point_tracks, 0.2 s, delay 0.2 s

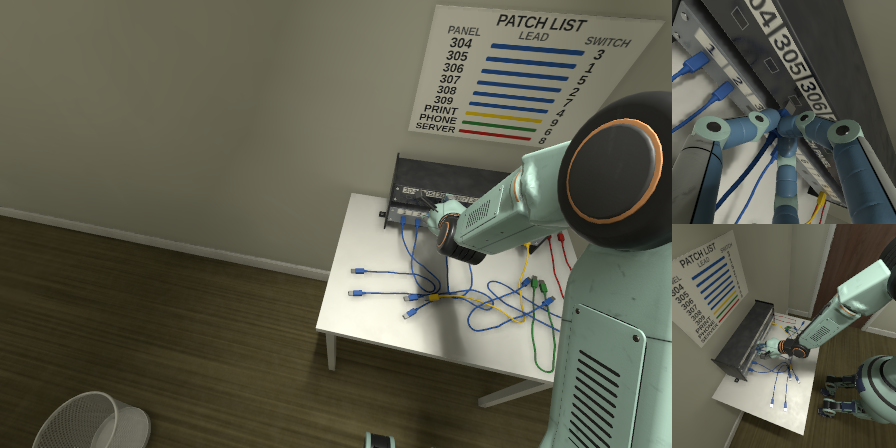R 281 -37 772, 19 -27 94, 92 -28 -27, 3, tips 0 -13 145, 2 1 140, -10 9 146. Base. Camera 758, 0 -62 -78
0: (448.8, 220.9, 0.659)
1: (436.3, 210.2, 0.775)
2: (445.2, 207.6, 0.769)
3: (0.000, -0.013, 0.145)
4: (0.002, 0.001, 0.140)
5: (-0.010, 0.009, 0.146)
base: (0.000, 0.000, 0.000)

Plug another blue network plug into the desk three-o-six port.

0: (447.4, 215.5, 0.660)
1: (437.0, 207.3, 0.777)
2: (444.8, 205.8, 0.772)
3: (0.000, 0.001, 0.137)
4: (-0.005, -0.003, 0.135)
5: (0.007, -0.006, 0.132)
